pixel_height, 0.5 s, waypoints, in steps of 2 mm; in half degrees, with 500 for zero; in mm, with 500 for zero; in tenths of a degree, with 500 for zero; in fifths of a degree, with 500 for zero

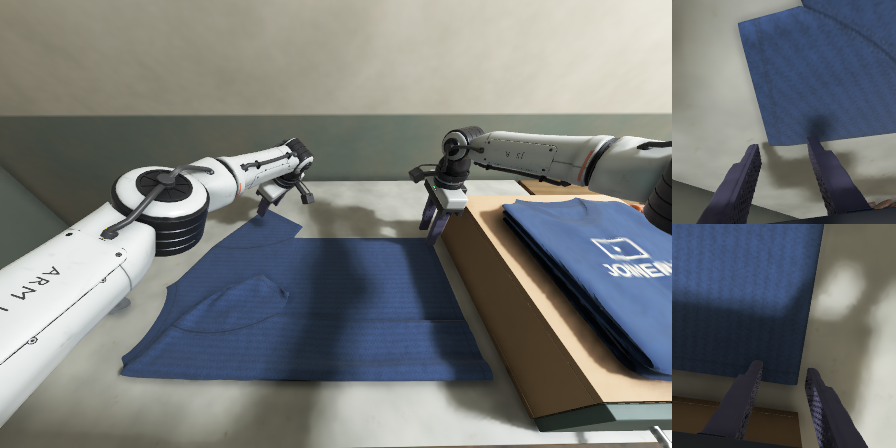R 257 450 443, 0 100 0, -1 0 100, 48. L -215 446 557, -48 82 31, -53 1 -85, 52. Base. Head 0 43. Camera 1290, 0 68 73, 100 0 0

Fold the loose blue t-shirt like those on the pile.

R424238407500500500500 L269211410500504502500 B500500500 E499500
